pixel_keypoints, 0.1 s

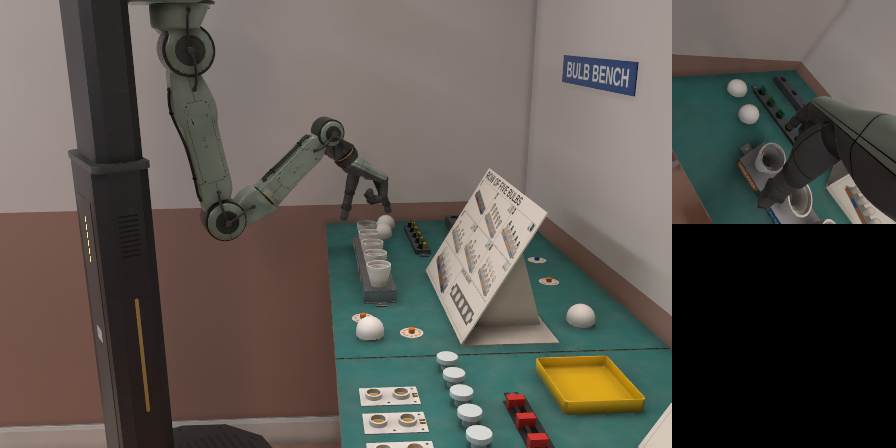R 85 -36 1846, 2 96 28, 90 -14 42, 81, tips 20 -12 148, 21 124 149, 7 53 93, -14 49 79. Base. Camera 593, -2 -96 -28

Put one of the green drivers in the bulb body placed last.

R529415500512483499547476501t500499500i500501500m501500497r500500500 B500500500
